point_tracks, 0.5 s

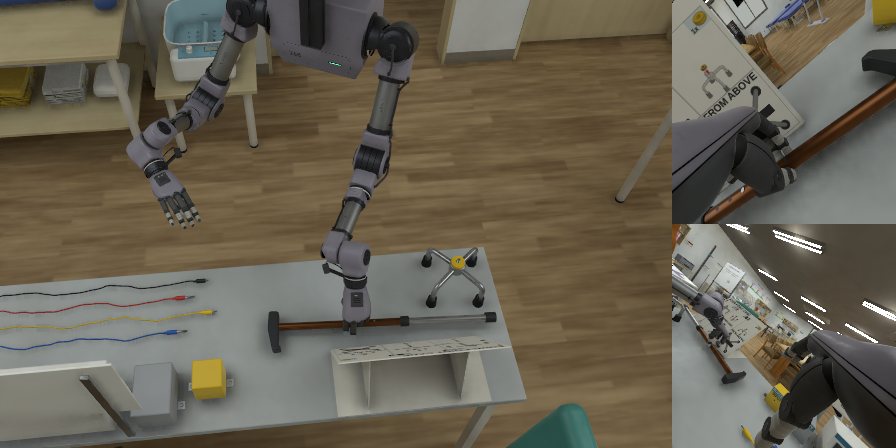R -409 -24 1739, 32 86 40, 48 22 -85, 96, tips 15 -12 123, 26 105 124, 5 106 125, -16 106 122, -40 102 103. L 37 283 1798, -1 58 82, -2 -82 58, 15, tips 14 -31 124, 22 -62 125, 5 -61 125, -11 -40 59, -27 -38 54. Base. Camera 1669, 1 -58 -82
0: (168.6, 175.7, 1.691)
1: (181.4, 210.1, 1.789)
2: (193.0, 218.9, 1.690)
3: (0.015, -0.012, 0.123)
4: (0.026, 0.105, 0.124)
5: (0.005, 0.106, 0.125)
6: (-0.016, 0.106, 0.122)
7: (-0.040, 0.102, 0.103)
10: (349.3, 302.2, 1.700)
11: (347.7, 316.6, 1.808)
12: (348.1, 327.8, 1.788)
13: (0.014, -0.031, 0.124)
14: (0.022, -0.062, 0.125)
15: (0.005, -0.061, 0.125)
16: (-0.011, -0.040, 0.059)
17: (-0.027, -0.038, 0.054)
base: (0.000, 0.000, 0.000)

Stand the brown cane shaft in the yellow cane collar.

0: (168.5, 175.8, 1.691)
1: (181.4, 210.2, 1.788)
2: (193.0, 219.0, 1.689)
10: (350.1, 284.0, 1.620)
11: (347.7, 302.7, 1.724)
12: (347.8, 309.3, 1.712)
13: (0.020, -0.071, 0.103)
14: (0.020, -0.038, 0.115)
15: (0.005, -0.040, 0.114)
16: (-0.012, -0.042, 0.056)
17: (-0.027, -0.039, 0.052)
